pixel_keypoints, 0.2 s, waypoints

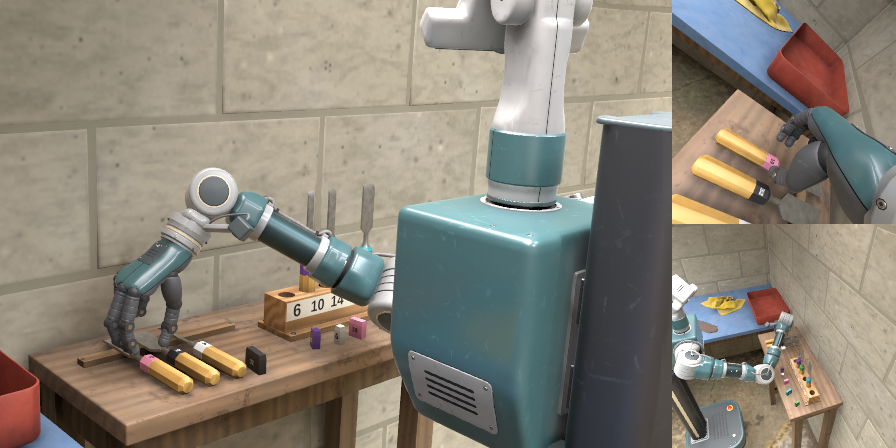R -259 161 1203, -7 98 21, -74 9 -67, 36, tips 15 21 124, 24 72 125, 6 72 125, -10 40 66, -22 39 60. Base. Camera 502, 5 -97 -24

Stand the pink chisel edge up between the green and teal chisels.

R316560502332679504293691501t500500500i500500500r500500500l500500500 B500500500
